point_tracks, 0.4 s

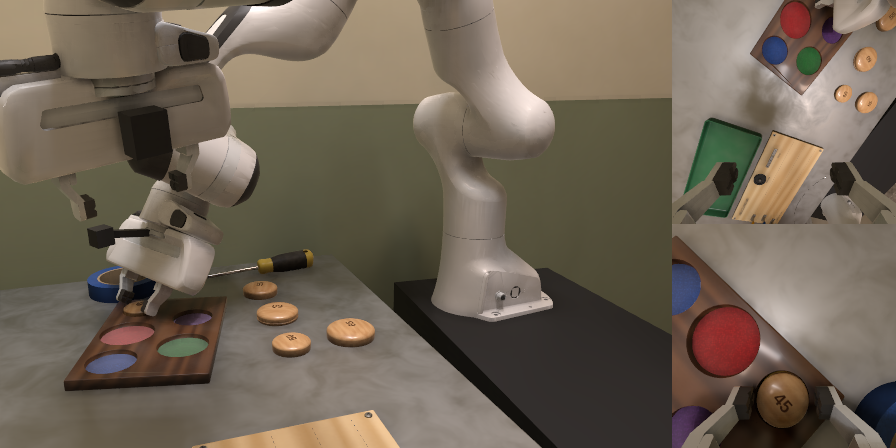R -284 109 819, -34 92 -17, -76 -17 63, 52. L -185 -31 524, 0 91 43, 72 -30 63, 80. Camera 343, 0 -97 -26
0: (169.9, 221.7, 0.839)
1: (151.0, 305.4, 0.796)
2: (123.9, 292.8, 0.841)
10: (110.9, 54.6, 0.473)
11: (181.7, 175.8, 0.555)
12: (78.9, 204.4, 0.492)

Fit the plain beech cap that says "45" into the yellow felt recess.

0: (170.5, 217.6, 0.837)
1: (152.3, 301.6, 0.794)
2: (124.0, 288.7, 0.841)
